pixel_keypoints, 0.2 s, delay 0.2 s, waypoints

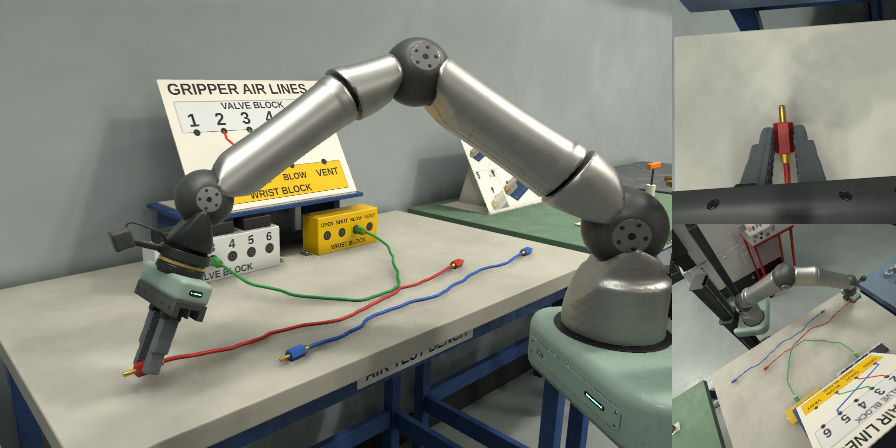R -244 178 727, -31 95 -6, -66 -18 73, 17. Base. Camera 1262, 0 -97 -24

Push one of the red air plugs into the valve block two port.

R352527516321656536318648521 B501500499
